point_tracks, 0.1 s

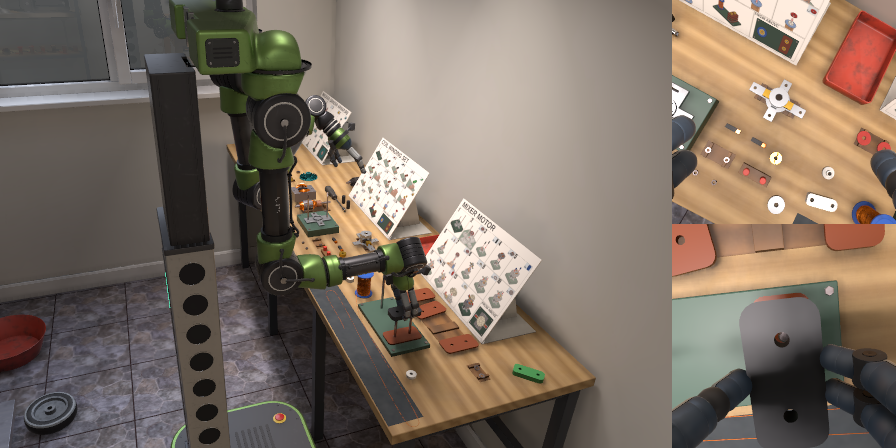R 195 243 1615, 12 87 48, 33 42 -84, 41, tips 0 -28 145, 12 30 147, -12 31 146. L 47 -203 1947, 32 69 65, 69 30 -66, 108, tips 0 63 145, 12 -62 147, -12 -62 147. Base. Camera 1074, 3 -88 -47
0: (400.2, 273.2, 1.557)
1: (398.5, 301.9, 1.641)
2: (407.7, 313.5, 1.590)
3: (0.000, -0.028, 0.145)
4: (0.012, 0.030, 0.147)
5: (-0.012, 0.031, 0.146)
10: (337.7, 137.1, 1.869)
11: (362.0, 168.8, 1.905)
12: (335.8, 160.2, 1.989)
13: (0.000, 0.063, 0.145)
14: (0.012, -0.062, 0.147)
15: (-0.012, -0.062, 0.147)
base: (0.000, 0.000, 0.000)

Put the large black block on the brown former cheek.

0: (400.4, 274.8, 1.557)
1: (399.5, 304.7, 1.635)
2: (406.4, 313.6, 1.597)
3: (0.000, -0.014, 0.141)
4: (0.012, 0.015, 0.143)
5: (-0.012, 0.021, 0.144)
10: (337.8, 137.1, 1.869)
11: (362.0, 168.8, 1.905)
12: (335.8, 160.2, 1.989)
13: (0.000, 0.064, 0.146)
